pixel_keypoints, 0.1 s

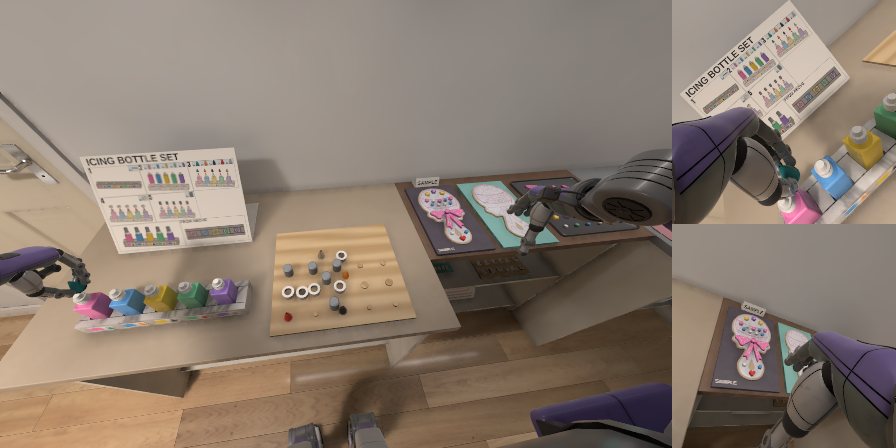R 394 10 482, 0 66 75, 34 -70 63, 96, tips 15 -12 123, 21 106 124, 4 106 125, -13 107 122. L -547 128 468, 0 66 75, -8 75 -66, 11, tips 15 -32 124, 24 -59 125, 6 -57 125, -10 -43 56. Base. Camera 1429, 0 -66 -75

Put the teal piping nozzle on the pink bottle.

R722439500t500500500 L167549531225601533232588517t500490497i499505498m500504498r500500500
